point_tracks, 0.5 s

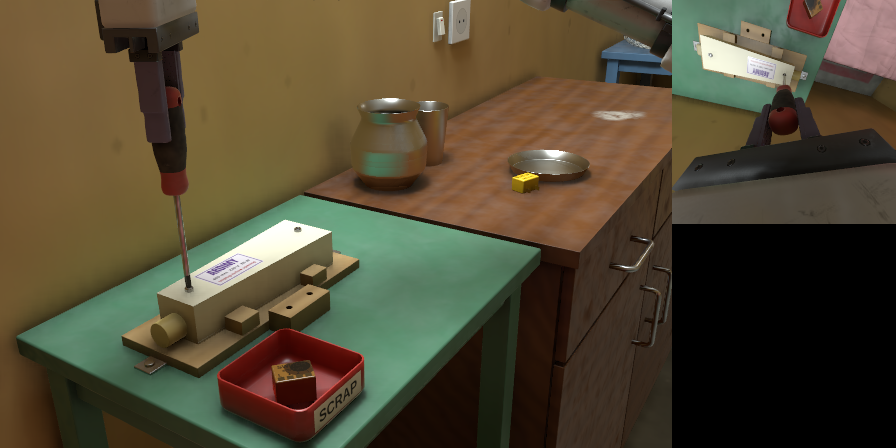R -157 -93 669, 3 92 39, -12 39 -91, 31. Base. Camera 1179, -3 -92 -39
0: (148.1, -14.0, 0.623)
1: (173.8, 115.1, 0.693)
2: (155.1, 129.4, 0.646)
base: (0.000, 0.000, 0.000)

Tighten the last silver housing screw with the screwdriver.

0: (153.5, -8.1, 0.625)
1: (192.7, 124.8, 0.676)
2: (147.3, 129.1, 0.668)
